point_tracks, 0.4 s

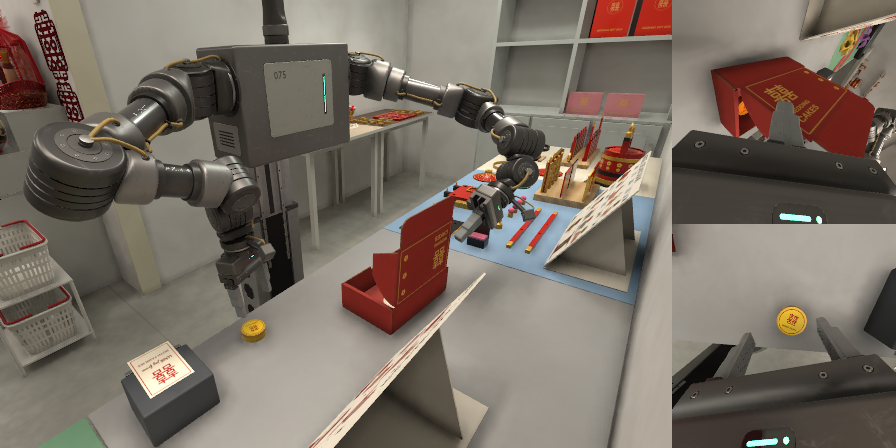R -178 162 798, 14 91 40, -40 42 -82, 84. L 297 28 868, -69 72 -11, -44 -53 -73, 0. Base. Camera 577, -4 -90 -43
0: (239.6, 249.0, 0.751)
1: (266.3, 284.1, 0.841)
2: (238.7, 312.0, 0.756)
10: (492.6, 198.9, 0.881)
11: (459.3, 232.8, 0.861)
12: (460.9, 237.0, 0.876)
base: (0.000, 0.000, 0.000)

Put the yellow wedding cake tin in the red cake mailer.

0: (233.7, 250.2, 0.749)
1: (260.1, 286.0, 0.838)
2: (231.0, 313.3, 0.753)
10: (493.0, 199.1, 0.881)
11: (459.7, 232.9, 0.861)
12: (461.3, 237.1, 0.876)
